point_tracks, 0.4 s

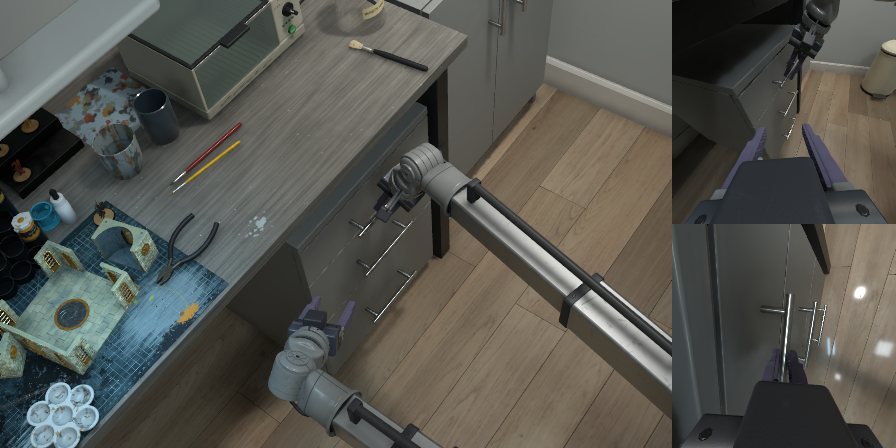R 96 -30 1656, -23 31 92, 75 66 -4, 12. L -5 144 1448, 26 -35 90, 97 12 -23, 52. Camera 1356, -12 -57 -81
0: (400.5, 187.3, 1.545)
1: (376.5, 203.1, 1.656)
2: (388.3, 213.5, 1.655)
10: (313.1, 337.0, 1.340)
11: (352.1, 307.6, 1.440)
12: (312.8, 301.7, 1.456)

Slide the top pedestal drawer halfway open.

0: (406.5, 190.8, 1.539)
1: (384.4, 208.5, 1.650)
2: (391.9, 215.1, 1.649)
10: (313.1, 337.0, 1.340)
11: (352.2, 307.6, 1.440)
12: (312.9, 301.7, 1.456)
